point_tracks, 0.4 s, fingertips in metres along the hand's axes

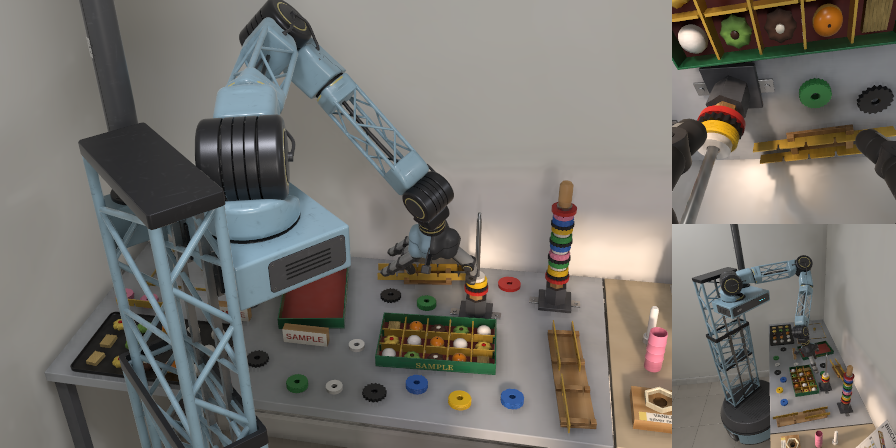R 245 114 1913, 18 62 76, -93 -14 33, 122, tips 0 -75 176, 30 123 158, 0 70 178, -30 123 158. Base. Camera 2009, -6 -86 -51
0: (433.8, 240.7, 1.821)
1: (467.9, 276.0, 1.889)
2: (409.5, 266.7, 1.936)
3 thumb: (0.000, -0.075, 0.176)
4 index: (0.030, 0.123, 0.158)
5 middle: (0.000, 0.070, 0.178)
6 ring: (-0.030, 0.123, 0.158)
base: (0.000, 0.000, 0.000)

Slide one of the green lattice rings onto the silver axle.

0: (420.5, 233.9, 1.905)
1: (445.2, 275.7, 1.960)
2: (398.8, 269.7, 1.993)
3 thumb: (0.000, -0.064, 0.176)
4 index: (0.030, 0.124, 0.158)
5 middle: (0.000, 0.052, 0.178)
6 ring: (-0.030, 0.125, 0.157)
